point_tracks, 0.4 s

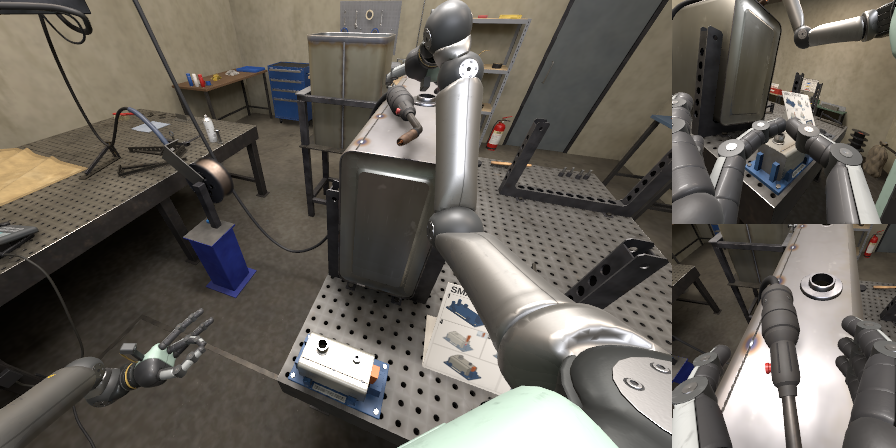R 210 -383 648, 7 -20 98, 100 4 -7, 112, tips 0 -66 145, 23 65 147, 0 64 147, -23 64 147. L -334 301 591, 92 -39 4, 26 52 -81, 0, tips 0 10 144, 23 -91 138, 0 -4 146, -23 -91 138. Base. Head -20 41. Camera 870, 0 -75 -66
0: (426.8, 59.0, 0.531)
1: (388.5, 79.8, 0.653)
2: (438.8, 79.7, 0.644)
3: (0.000, -0.066, 0.145)
4: (0.023, 0.065, 0.147)
5: (0.000, 0.064, 0.147)
6: (-0.023, 0.064, 0.147)
10: (151.6, 366.6, 0.587)
11: (197.3, 350.2, 0.583)
12: (199.0, 342.5, 0.599)
13: (0.000, 0.010, 0.144)
14: (0.023, -0.091, 0.138)
15: (0.000, -0.004, 0.146)
16: (-0.023, -0.091, 0.138)
base: (0.000, 0.000, 0.000)
head: (-0.351, 0.719)

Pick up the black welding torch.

0: (416.2, 72.7, 0.619)
1: (383.1, 95.4, 0.739)
2: (423.3, 95.3, 0.739)
3: (0.000, -0.061, 0.145)
4: (0.023, 0.060, 0.147)
5: (0.000, 0.059, 0.147)
6: (-0.023, 0.059, 0.146)
10: (151.3, 366.8, 0.587)
11: (197.0, 350.3, 0.583)
12: (198.7, 342.6, 0.599)
13: (0.000, 0.009, 0.144)
15: (0.000, -0.001, 0.144)
